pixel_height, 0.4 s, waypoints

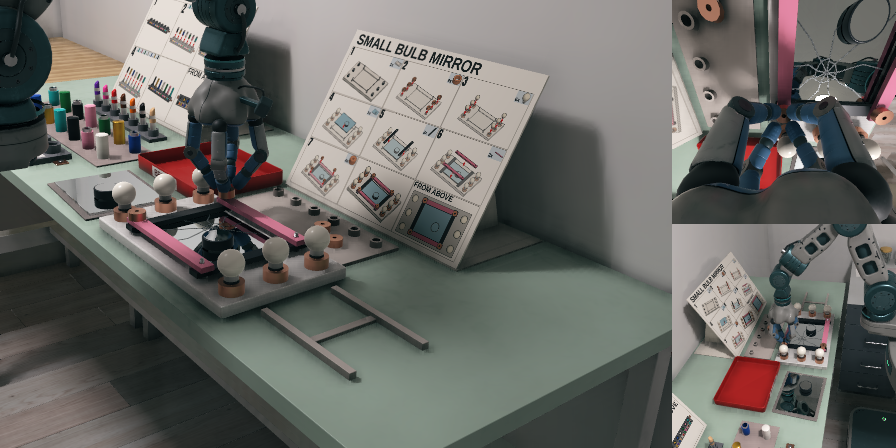R -154 427 1202, 0 100 0, -100 0 6, 16, tips 0 -19 157, 18 0 156, 0 16 157, -19 0 157. Camera 501, 1 38 92, 100 -4 0

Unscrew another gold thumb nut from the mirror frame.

R226178073500487500501t500500500i500500500m500500500r500500500
